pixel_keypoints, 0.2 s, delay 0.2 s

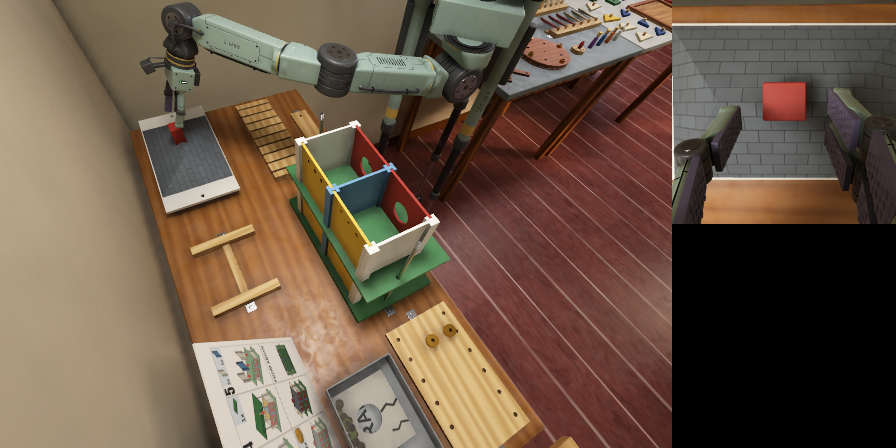R -447 -308 891, -40 64 66, -46 -76 45, 60. Base. Camera 771, 7 -54 -84

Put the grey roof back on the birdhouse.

R344294531344363532338340525 B500500500
